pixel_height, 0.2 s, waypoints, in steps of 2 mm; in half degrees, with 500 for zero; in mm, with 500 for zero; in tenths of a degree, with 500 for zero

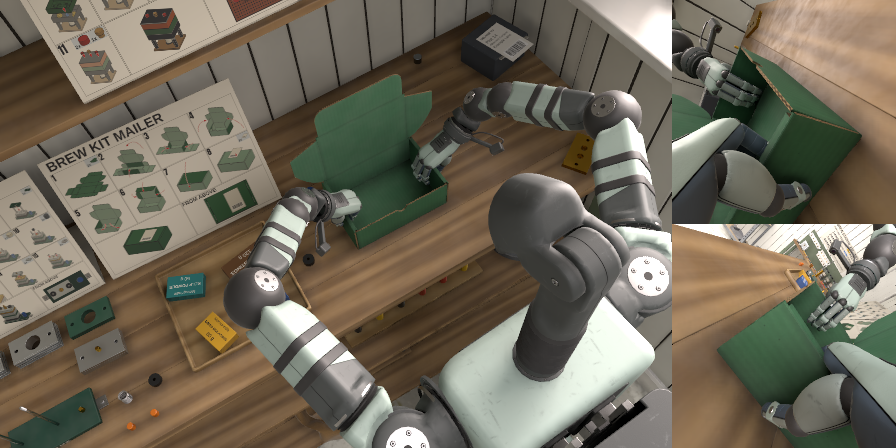R 68 1160 798, -17 98 -3, -85 -17 -50, 8, tips 11 31 104, 18 51 106, 4 51 105, -10 51 103. L -122 1143 690, -11 98 18, -87 -1 -50, 7, tips 12 -25 105, 16 -44 106, 4 -45 105, -11 -45 102. Base. Camera 2030, -11 85 51, 99 13 0

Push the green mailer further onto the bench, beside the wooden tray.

R429176434500502500513t501492500i500508499m500508500r500508500 L346219444501500500515t501507498i500487499m500490499r500491500 B500500500
